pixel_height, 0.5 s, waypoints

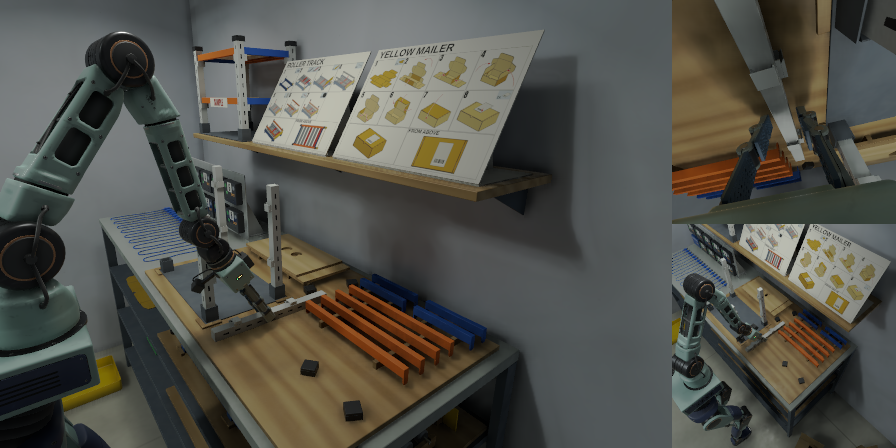R -186 521 900, 40 87 30, -61 0 79, 42. Base. Camera 568, 0 30 95, 100 -1 0

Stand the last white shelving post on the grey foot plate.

R261309046500500501471
